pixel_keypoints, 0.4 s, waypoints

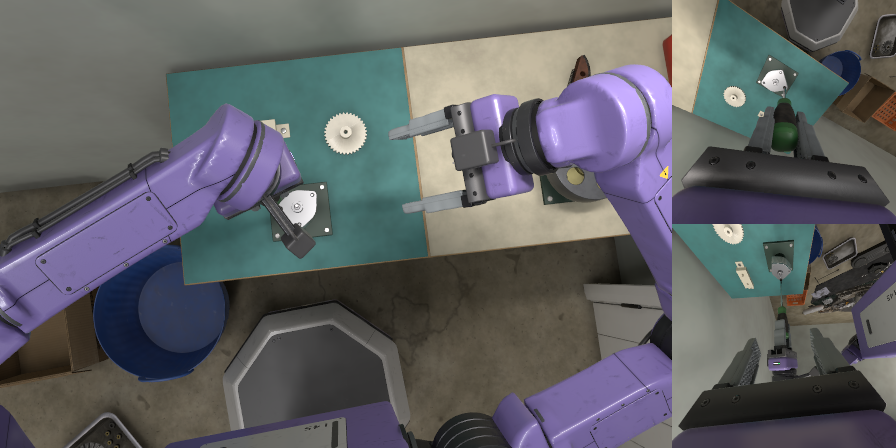R 82 -60 611, -72 14 67, 19 98 0, 70. L -88 -40 703, 1 9 100, -90 44 -3, 29. Camera 930, -1 -9 -100

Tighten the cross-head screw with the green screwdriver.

R676380500566357500582478500 L414428498427475497432430499
